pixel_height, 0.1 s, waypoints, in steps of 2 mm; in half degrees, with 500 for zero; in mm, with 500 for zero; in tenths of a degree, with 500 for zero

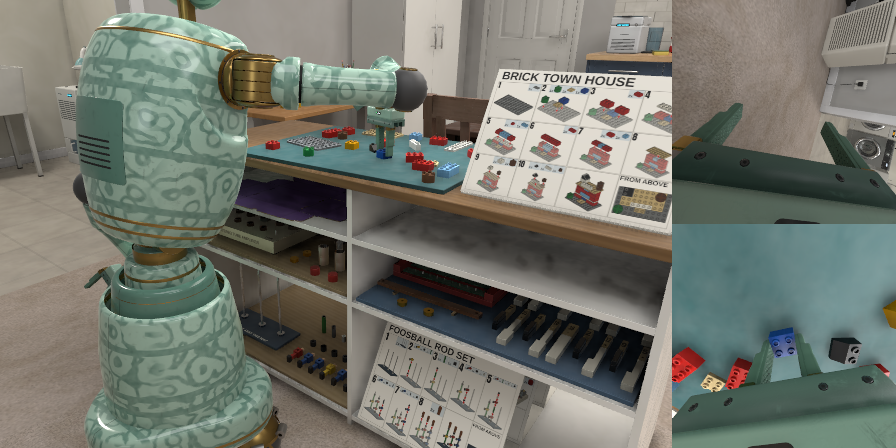R 134 335 1445, 0 100 -1, -54 1 84, 30. L -731 786 1410, -77 64 4, -58 -72 39, 110. Base. Camera 1148, 0 36 93, 100 1 0

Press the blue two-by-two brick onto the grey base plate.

R382146411500499500470 L099300181 B500501500
